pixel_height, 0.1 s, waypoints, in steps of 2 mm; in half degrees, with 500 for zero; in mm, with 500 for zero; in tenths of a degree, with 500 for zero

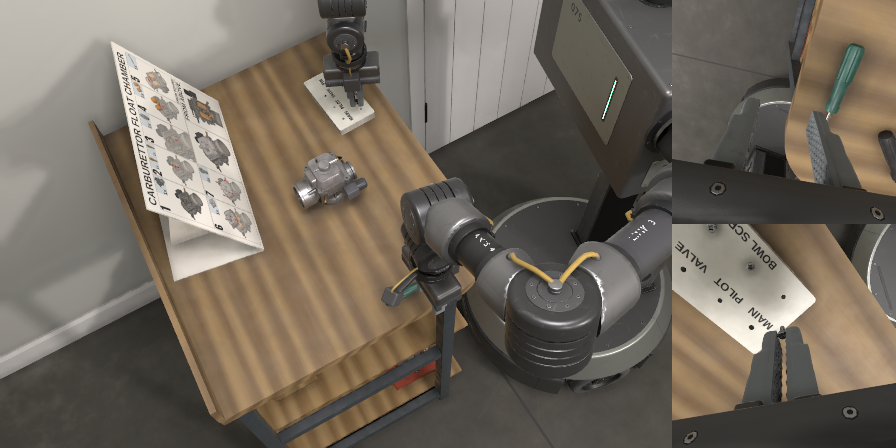R -93 1134 948, 1 100 0, 100 -1 -1, 6. L 32 1100 471, 0 100 0, -47 0 89, 40. Base. Camera 1989, -10 86 49, 99 12 0

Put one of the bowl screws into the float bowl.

R346103445500506500494 L429296444
